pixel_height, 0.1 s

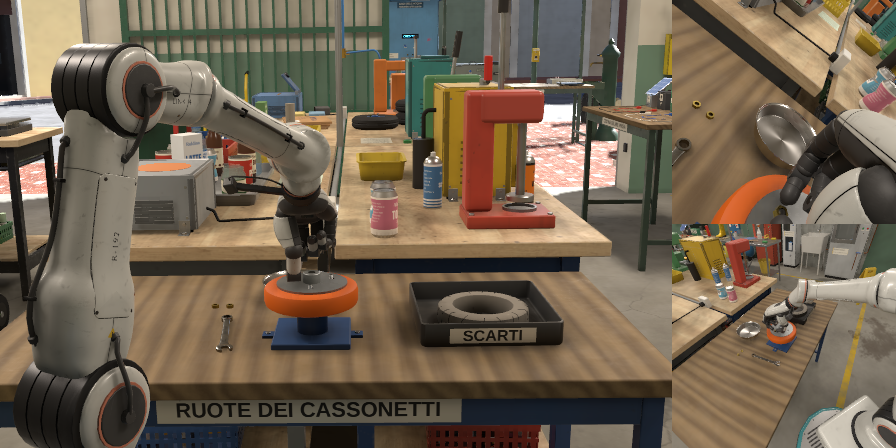R -83 418 1382, 1 100 4, -1 -4 100, 3, tips 24 49 154, 26 84 156, 9 62 105, -14 57 94, -30 56 84. Base. Camera 523, 0 22 97, 100 2 0

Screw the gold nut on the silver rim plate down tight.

R294277105500486501501t500500500i500500500m500500500r500500500l500500500 B500500500
